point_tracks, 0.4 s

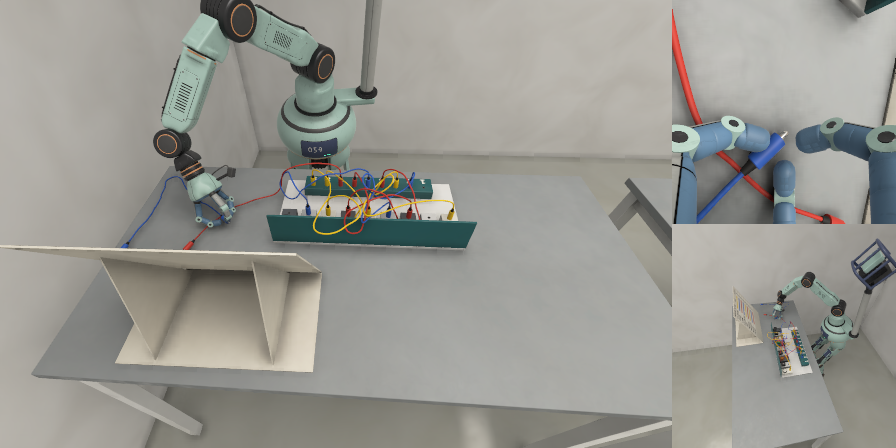R -319 -7 925, 45 83 34, -29 49 -82, 24, tips 0 -21 132, 16 10 132, -17 11 132. Base. Camera 688, -2 -67 -74
0: (201.3, 184.6, 0.884)
1: (229.8, 216.8, 0.943)
2: (221.2, 224.2, 0.907)
3: (0.000, -0.021, 0.132)
4: (0.016, 0.010, 0.132)
5: (-0.017, 0.011, 0.132)
base: (0.000, 0.000, 0.000)

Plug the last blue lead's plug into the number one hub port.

0: (202.2, 180.7, 0.888)
1: (229.5, 213.3, 0.950)
2: (220.0, 221.0, 0.912)
3: (0.000, -0.022, 0.132)
4: (0.018, 0.011, 0.132)
5: (-0.018, 0.011, 0.132)
